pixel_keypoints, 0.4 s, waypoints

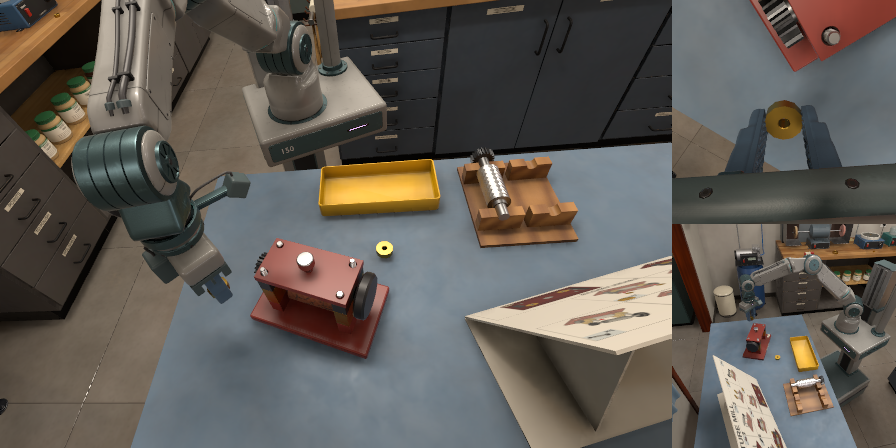R -170 87 515, 11 62 77, 66 54 -53, 27. Camera 548, -12 -62 -77

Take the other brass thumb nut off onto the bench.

R330567607365613585369646589
